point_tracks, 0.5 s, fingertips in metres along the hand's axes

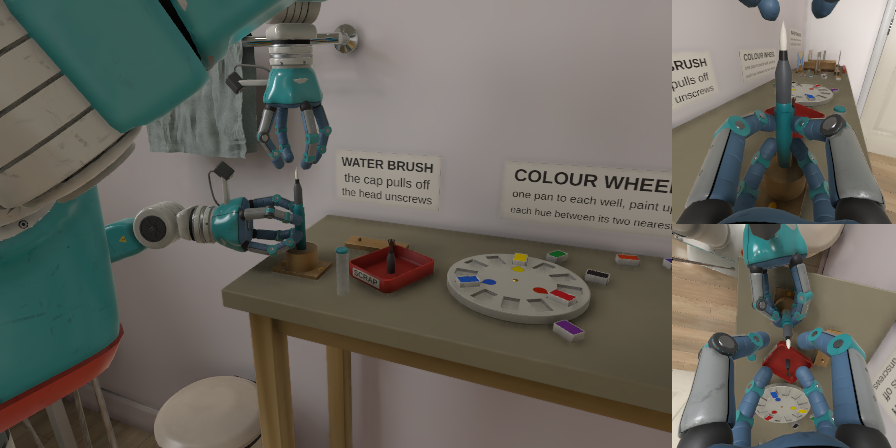R -57 -97 689, 2 94 35, 85 -20 48, 41, tips 0 -28 123, 26 0 123, 0 27 123, -26 0 123. L -61 1 731, 100 0 -6, -5 -42 -91, 19, tips 0 16 122, 17 0 122, 0 -17 122, -16 0 121. Base. Camera 1187, -3 -94 -35
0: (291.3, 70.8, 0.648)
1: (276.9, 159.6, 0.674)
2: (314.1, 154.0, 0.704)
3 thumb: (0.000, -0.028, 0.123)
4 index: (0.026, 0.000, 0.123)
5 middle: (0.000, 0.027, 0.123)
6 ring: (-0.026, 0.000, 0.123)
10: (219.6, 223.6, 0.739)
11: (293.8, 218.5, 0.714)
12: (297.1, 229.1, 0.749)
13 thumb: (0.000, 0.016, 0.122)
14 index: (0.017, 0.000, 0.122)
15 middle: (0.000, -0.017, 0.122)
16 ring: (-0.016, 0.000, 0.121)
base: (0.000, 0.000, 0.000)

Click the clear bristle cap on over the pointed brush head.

0: (328.0, 75.3, 0.577)
1: (313.6, 175.7, 0.596)
2: (346.1, 166.2, 0.641)
3 thumb: (0.000, -0.029, 0.123)
4 index: (0.028, 0.000, 0.123)
5 middle: (0.000, 0.029, 0.123)
6 ring: (-0.028, 0.000, 0.123)
10: (219.6, 223.6, 0.738)
11: (294.5, 220.6, 0.720)
12: (296.5, 227.2, 0.742)
13 thumb: (0.002, -0.001, 0.112)
14 index: (-0.010, 0.006, 0.103)
15 middle: (0.009, 0.003, 0.109)
16 ring: (0.001, 0.007, 0.112)
